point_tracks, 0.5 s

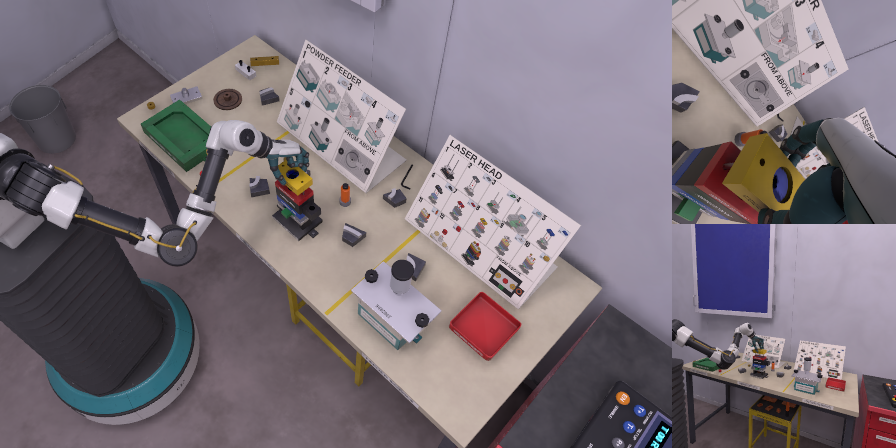R -119 -137 1620, 26 74 62, 73 -58 37, 50, tips 16 14 125, 24 79 125, 8 79 125, -10 43 56, -22 42 51. Base. Camera 1503, 0 -55 -84
0: (277.2, 136.5, 1.546)
1: (281.7, 179.9, 1.607)
2: (301.1, 166.0, 1.633)
3: (0.016, 0.014, 0.125)
4: (0.024, 0.079, 0.125)
5: (0.008, 0.079, 0.125)
6: (-0.010, 0.043, 0.056)
7: (-0.022, 0.042, 0.051)
base: (0.000, 0.000, 0.000)

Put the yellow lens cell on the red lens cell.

0: (277.6, 141.7, 1.563)
1: (284.1, 183.0, 1.628)
2: (299.2, 172.1, 1.648)
3: (0.019, 0.048, 0.115)
4: (0.022, 0.063, 0.123)
5: (0.006, 0.061, 0.120)
6: (-0.010, 0.042, 0.056)
7: (-0.021, 0.041, 0.052)
